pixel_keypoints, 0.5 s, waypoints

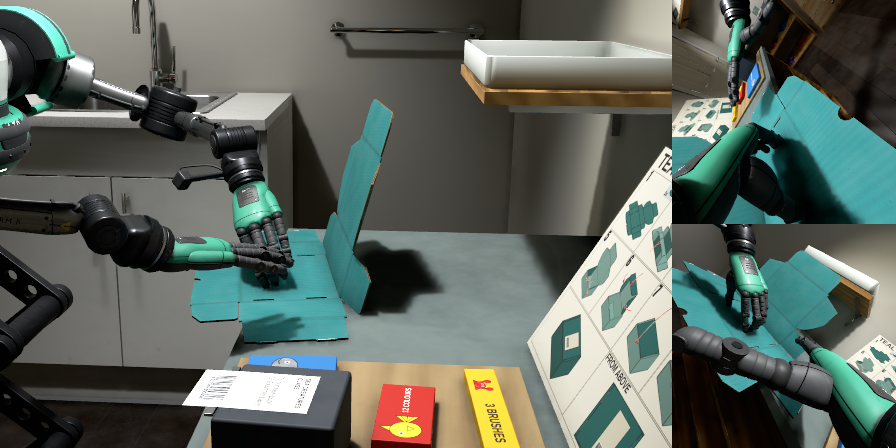R -150 111 1148, 28 85 45, 76 -48 44, 96, tips 122 1 32, 27 143 97, 4 153 102, -18 145 97, -40 122 87. L -110 72 1369, 35 90 26, -6 -25 97, 90, tips 14 4 124, 20 -100 126, 4 -101 125, -13 -100 121, -28 -101 104. Base. Camera 1245, 1 -97 -26

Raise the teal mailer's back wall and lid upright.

R398549508388696502451629514t500500500i500500500m500500500r500500501l500501499 L422444508441536503439563517t501492501i501511500m500511500r500509500l500507504 B500500500
